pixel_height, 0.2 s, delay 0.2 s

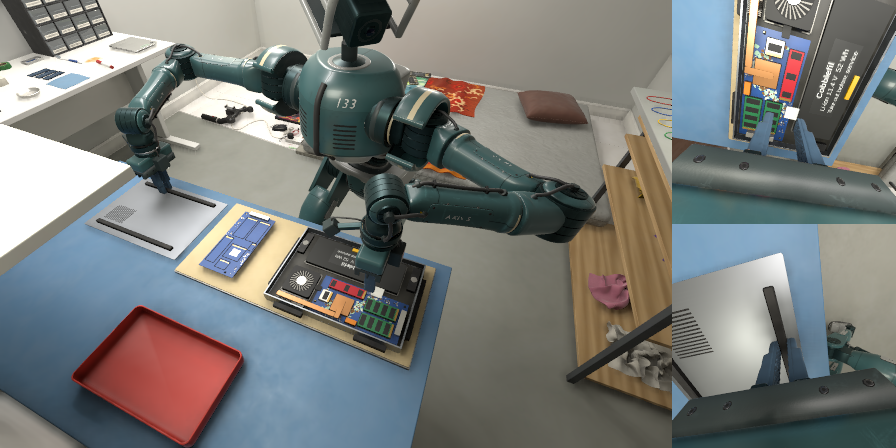R -494 620 728, 0 100 -2, 39 2 92, 11. L 76 540 362, 0 100 0, 39 0 92, 30. Base. Camera 637, 0 73 69, 100 0 0

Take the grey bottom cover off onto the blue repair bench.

R164186017501500500519 L372277096 B500500500
